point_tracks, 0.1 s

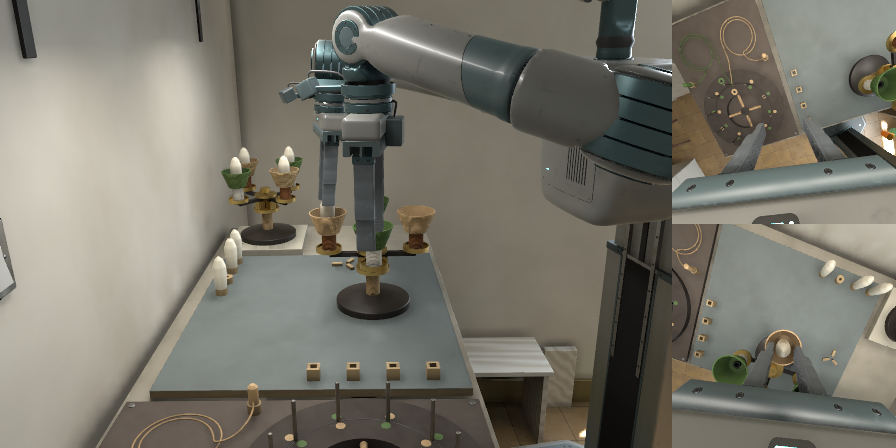R -19 -54 1162, -5 95 30, -16 -30 94, 36. L 48 11 819, 3 95 31, 21 -31 93, 70. Base. Camera 564, -3 -95 -31
0: (328.4, 134.8, 1.126)
1: (327.7, 199.5, 1.136)
2: (323.4, 192.1, 1.189)
10: (368.3, 145.0, 0.781)
11: (374.3, 220.9, 0.860)
12: (364.4, 242.0, 0.777)
base: (0.000, 0.000, 0.000)

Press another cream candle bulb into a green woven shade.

0: (314.5, 116.0, 1.123)
1: (314.4, 181.9, 1.126)
2: (309.8, 173.7, 1.191)
10: (368.6, 144.9, 0.781)
11: (374.6, 220.8, 0.860)
12: (364.7, 241.9, 0.777)
